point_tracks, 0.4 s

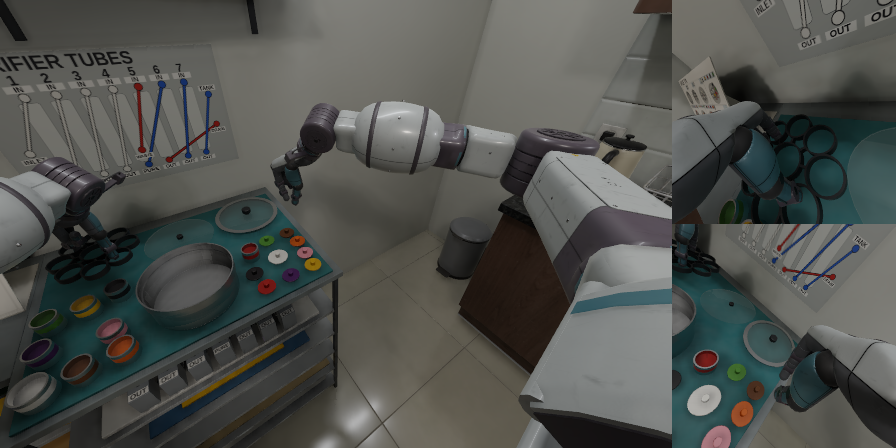R -135 -80 773, -1 79 62, -75 -41 51, 4, tips 21 41 153, 24 76 155, 8 54 93. L -637 69 684, -1 78 63, 98 12 -14, 58, tips 22 -5 154, 22 -111 156, 9 -55 81. Base. Camera 1420, 0 -78 -62
0: (285.1, 158.1, 0.699)
1: (292.3, 197.6, 0.767)
2: (287.0, 194.7, 0.779)
3: (0.021, 0.041, 0.153)
4: (0.024, 0.076, 0.155)
5: (0.008, 0.054, 0.093)
10: (62.6, 212.4, 0.609)
11: (105.1, 251.1, 0.679)
12: (79.8, 247.2, 0.689)
13: (0.022, -0.005, 0.154)
14: (0.022, -0.111, 0.156)
15: (0.009, -0.055, 0.081)
base: (0.000, 0.000, 0.000)

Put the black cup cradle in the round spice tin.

0: (285.1, 158.3, 0.699)
1: (292.3, 197.7, 0.767)
2: (286.9, 194.8, 0.780)
3: (0.021, 0.040, 0.154)
10: (86.1, 207.2, 0.570)
11: (126.1, 248.5, 0.641)
12: (104.1, 245.4, 0.650)
13: (0.023, -0.020, 0.154)
14: (0.023, -0.098, 0.156)
15: (0.009, -0.056, 0.079)
